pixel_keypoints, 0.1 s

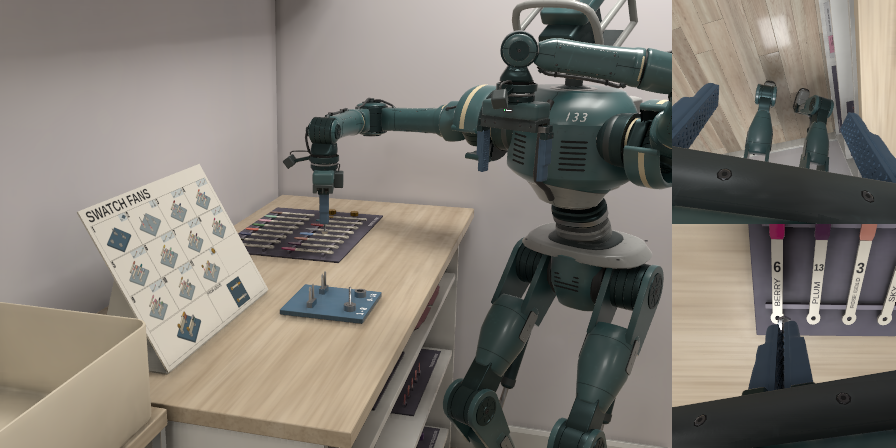R -28 -13 1946, 0 96 27, 5 -27 96, 3. L 312 -97 1459, 0 96 26, -72 -18 67, 110. Base. Camera 1399, 0 -96 -26

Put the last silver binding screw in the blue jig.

R493423472493501474494498470 L678316500 B500500500
